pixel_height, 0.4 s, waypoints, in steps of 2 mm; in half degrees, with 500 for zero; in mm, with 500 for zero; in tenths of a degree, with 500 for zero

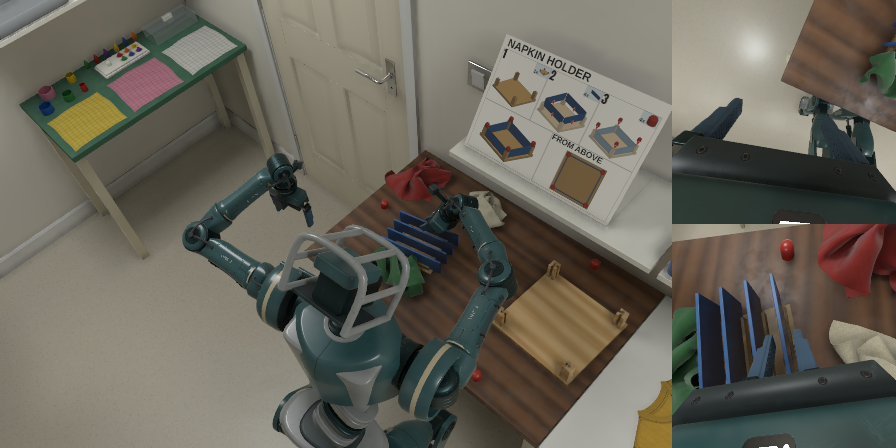R 66 1551 1190, -50 79 35, 57 0 82, 26. L -328 1411 1159, -1 100 0, 81 1 -59, 110. Base. Camera 2369, -11 78 61, 99 14 0

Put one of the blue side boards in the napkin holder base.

R426224404501500500500 L293214479500500499500 B500500500
